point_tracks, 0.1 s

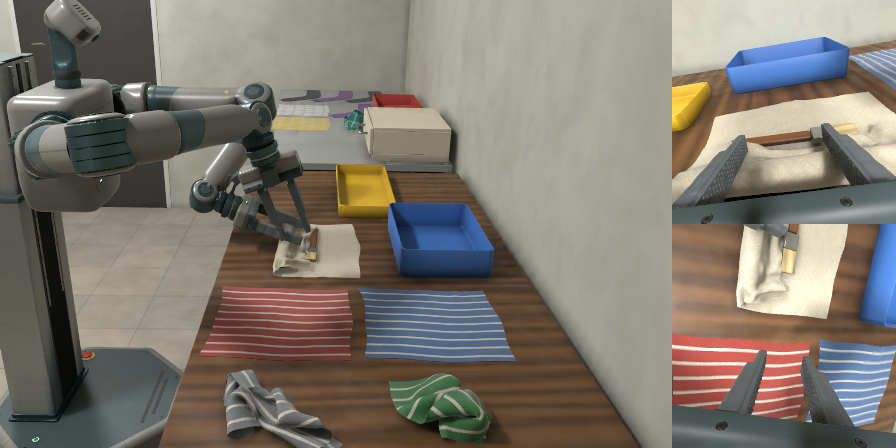R -92 13 1393, 32 88 36, 95 -30 -12, 46. L -98 19 1658, 93 35 14, 0 38 -93, 100. Base. Camera 676, 2 -93 -37
0: (273.6, 179.9, 1.351)
1: (279.1, 233.7, 1.397)
2: (307.5, 224.6, 1.390)
10: (254.2, 214.0, 1.640)
11: (296.4, 239.4, 1.602)
12: (298.8, 221.6, 1.713)
base: (0.000, 0.000, 0.000)

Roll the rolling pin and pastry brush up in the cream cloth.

0: (273.8, 180.0, 1.351)
1: (279.2, 233.8, 1.397)
2: (307.6, 224.7, 1.390)
10: (250.0, 215.5, 1.642)
11: (291.9, 241.0, 1.603)
12: (294.6, 223.5, 1.714)
